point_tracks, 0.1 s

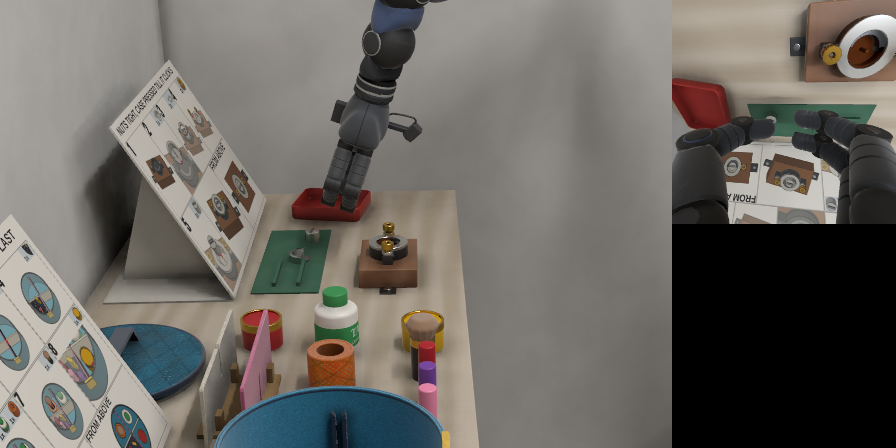R 9 -39 1712, -26 85 47, -19 43 -88, 20, tips 0 -22 159, 15 21 160, -15 21 160. Base. Camera 1459, -5 -93 -36
0: (361.2, 129.3, 1.656)
1: (342.9, 192.5, 1.730)
2: (338.2, 203.1, 1.694)
3: (0.000, -0.022, 0.159)
4: (0.015, 0.021, 0.160)
5: (-0.015, 0.021, 0.160)
base: (0.000, 0.000, 0.000)

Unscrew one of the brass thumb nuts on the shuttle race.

0: (373.5, 130.0, 1.641)
1: (359.2, 195.9, 1.712)
2: (346.0, 203.0, 1.680)
3: (0.000, -0.023, 0.158)
4: (0.015, 0.020, 0.159)
5: (-0.015, 0.020, 0.160)
